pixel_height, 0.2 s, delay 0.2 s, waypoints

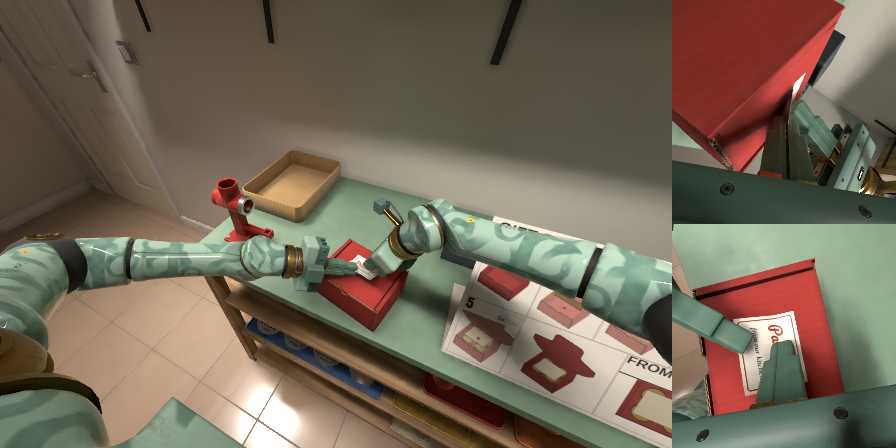R 77 479 387, -40 86 32, 63 1 78, 0. L 34 477 372, 92 36 17, 28 -89 35, 0. Base. Head 25 43. Camera 582, 0 68 74, 100 0 0

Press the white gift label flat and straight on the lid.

R369263098500500499500 L351266108500500499508 B500500499
